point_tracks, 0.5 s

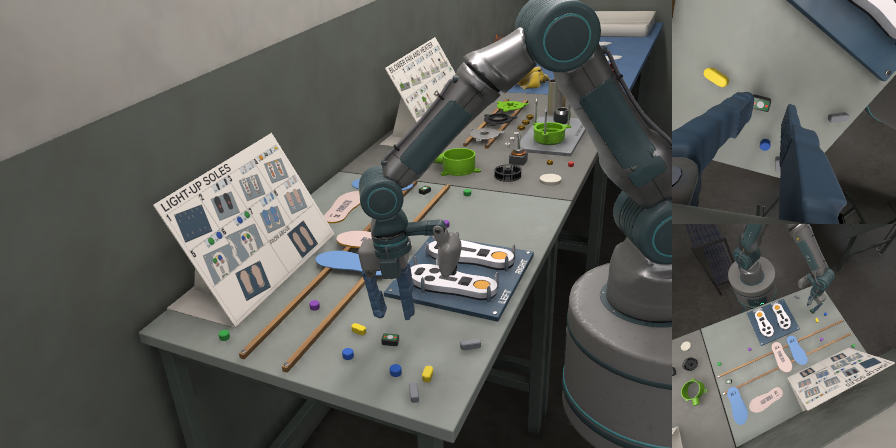R 130 163 1233, 22 88 43, 94 -7 -34, 38. Base. Camera 1594, -10 -88 -46
0: (392.8, 255.0, 1.181)
1: (389.2, 309.6, 1.242)
2: (419.2, 309.0, 1.223)
base: (0.000, 0.000, 0.000)

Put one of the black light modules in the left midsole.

0: (387.5, 273.3, 1.186)
1: (383.5, 327.4, 1.246)
2: (413.4, 327.0, 1.227)
